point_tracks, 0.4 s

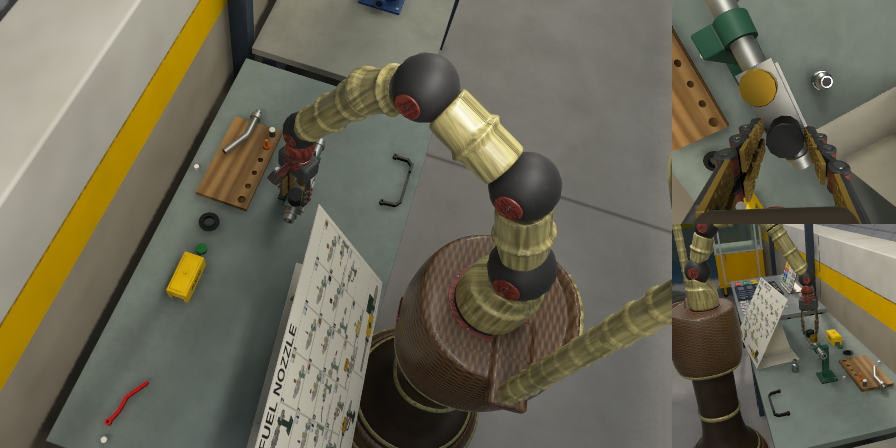R -105 -80 1541, -10 46 88, 76 61 -23, 48. Base. Camera 1556, 9 -45 -89
0: (296.9, 167.7, 1.435)
1: (285.3, 184.6, 1.549)
2: (304.5, 200.2, 1.534)
base: (0.000, 0.000, 0.000)

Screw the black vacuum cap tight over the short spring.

0: (296.9, 167.9, 1.434)
1: (287.2, 187.3, 1.546)
2: (302.9, 197.6, 1.536)
